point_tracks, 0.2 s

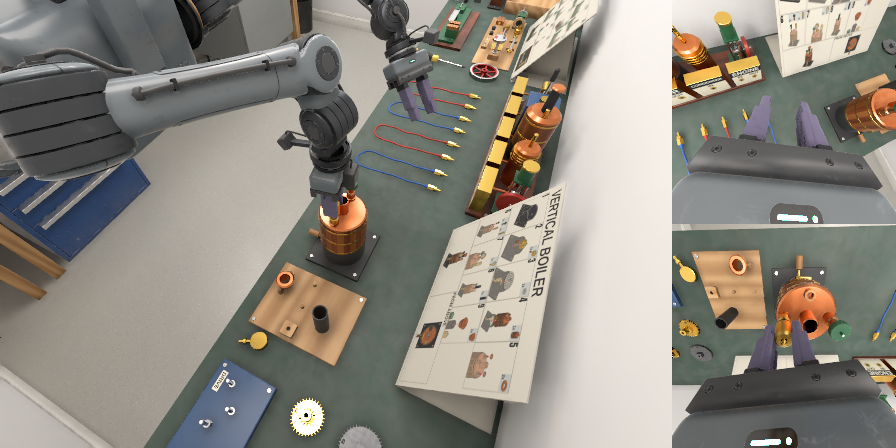R -6 -38 694, 2 57 82, 29 -79 54, 24. L 200 -260 807, 41 88 24, -84 46 -29, 38. Base. Camera 779, -2 -57 -82
0: (330.0, 160.4, 0.595)
1: (328.8, 212.5, 0.682)
2: (335.4, 195.6, 0.706)
10: (402.9, 58.6, 0.778)
11: (412.0, 115.0, 0.799)
12: (431.1, 105.8, 0.815)
base: (0.000, 0.000, 0.000)

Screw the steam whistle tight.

0: (330.1, 160.5, 0.595)
1: (329.1, 211.5, 0.683)
2: (335.2, 196.6, 0.704)
10: (403.0, 58.6, 0.778)
11: (412.0, 115.0, 0.799)
12: (431.1, 105.8, 0.815)
